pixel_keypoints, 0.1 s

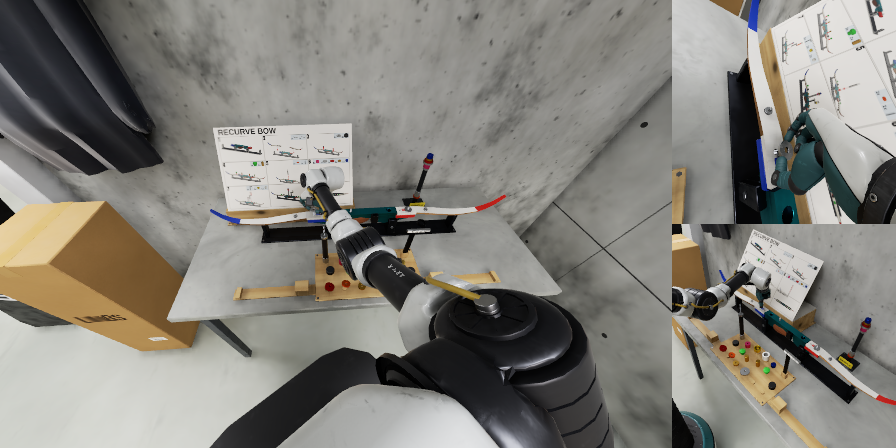R -89 -50 904, 10 64 76, -82 -37 43, 14, tips 17 27 106, 18 67 108, 6 44 66, -10 42 59, -21 41 53. Base. Head -34 47. Camera 756, 0 -68 -73

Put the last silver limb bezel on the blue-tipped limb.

R472449505479483509475481503t500501499i501496499m500500500r500500500l500500499 B500500500
